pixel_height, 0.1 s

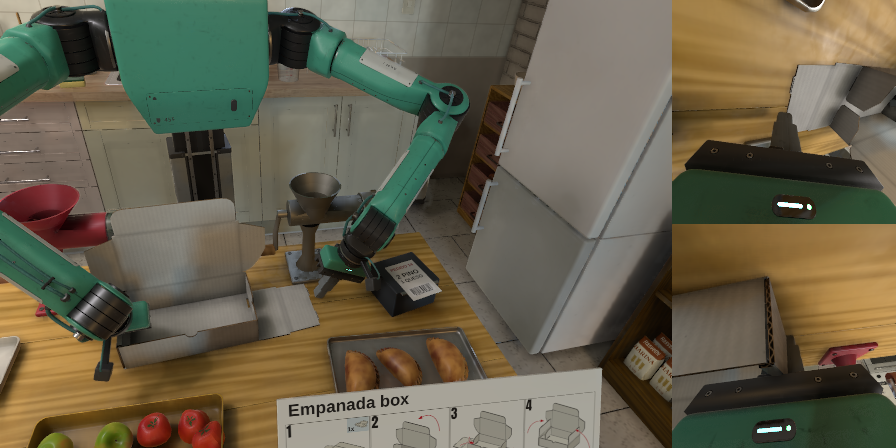R -379 698 599, -19 81 56, -95 0 -32, 9. L 10 685 713, -48 88 1, -84 -45 -29, 0. Base. Camera 717, 4 57 82, 100 -7 0

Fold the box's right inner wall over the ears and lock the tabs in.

R126329010507499502492 L319292031500500500501 B500500500
